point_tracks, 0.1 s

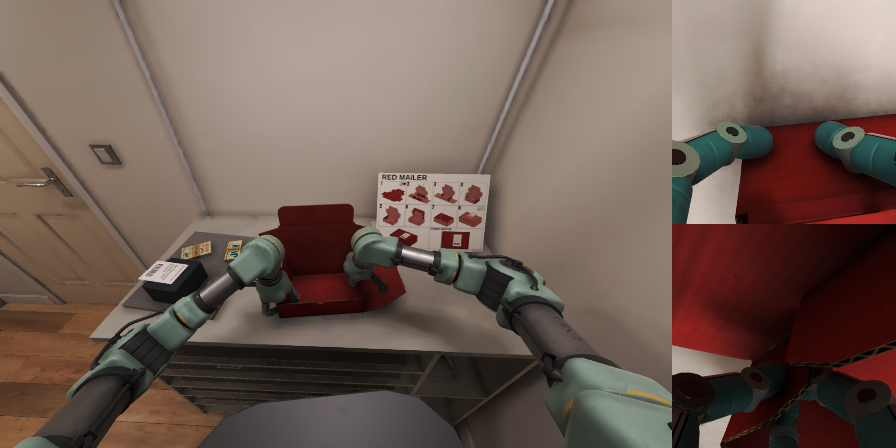R 60 170 739, -8 49 87, -98 13 -17, 0, tips 0 -8 144, 3 6 145, -6 3 145. L -164 237 664, -1 71 71, -52 -61 60, 32, tips 0 30 146, 17 -7 145, -20 -13 145. Base. Camera 634, 0 -79 -61
0: (359.9, 262.3, 0.635)
1: (356.2, 274.0, 0.741)
2: (350.4, 275.0, 0.737)
3: (0.000, -0.008, 0.144)
4: (0.003, 0.006, 0.145)
5: (-0.006, 0.003, 0.145)
10: (272.1, 281.7, 0.580)
11: (276.4, 295.9, 0.680)
12: (282.9, 310.3, 0.649)
13: (0.000, 0.030, 0.146)
14: (0.017, -0.007, 0.145)
15: (-0.020, -0.013, 0.145)
base: (0.000, 0.000, 0.000)

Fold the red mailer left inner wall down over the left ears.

0: (359.8, 266.2, 0.646)
1: (361.1, 277.2, 0.753)
2: (345.8, 280.0, 0.744)
3: (0.000, 0.016, 0.128)
4: (-0.025, -0.014, 0.118)
5: (0.024, -0.014, 0.117)
10: (272.2, 281.7, 0.583)
11: (275.2, 292.7, 0.690)
12: (284.4, 311.1, 0.651)
13: (0.000, 0.032, 0.147)
14: (0.028, -0.016, 0.147)
15: (-0.028, -0.016, 0.146)
